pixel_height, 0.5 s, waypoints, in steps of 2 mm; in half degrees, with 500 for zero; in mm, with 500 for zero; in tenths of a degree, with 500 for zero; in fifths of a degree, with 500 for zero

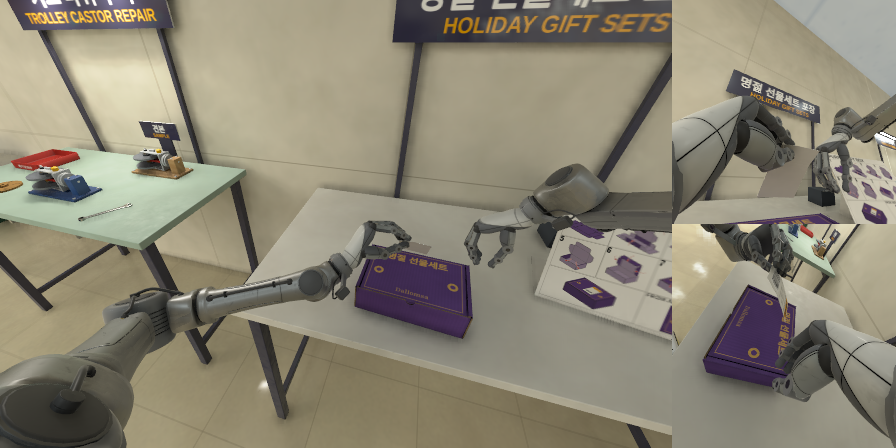R 369 449 490, 1 99 -14, -82 8 57, 16, tips 16 34 134, 25 66 135, 6 67 135, -11 67 132. L 161 391 496, 98 15 15, -5 85 -53, 0, tips 17 -43 134, 25 -57 135, 7 -55 135, -11 -55 131. Base. Head 23 34. Camera 1403, 0 57 82, 100 0 0

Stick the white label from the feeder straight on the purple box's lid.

R483259477500501500501t500500501i500501501m500500500r500501500 L416249493490505504501t496494498i499502499m499503498r499500500 B500500500
